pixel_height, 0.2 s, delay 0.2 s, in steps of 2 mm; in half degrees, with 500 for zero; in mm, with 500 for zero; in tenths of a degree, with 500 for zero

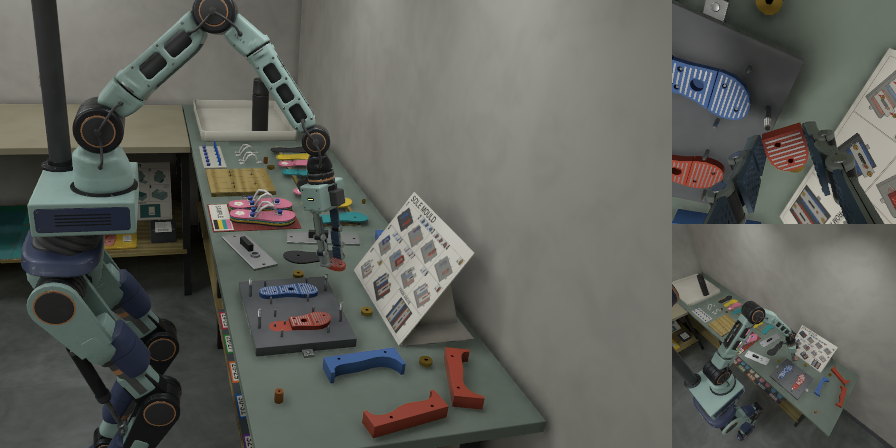R 43 709 1377, 20 97 -15, 59 0 81, 40. Base. Camera 1559, 3 41 91, 100 -8 0

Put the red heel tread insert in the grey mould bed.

R323260425499554500490 B500500500
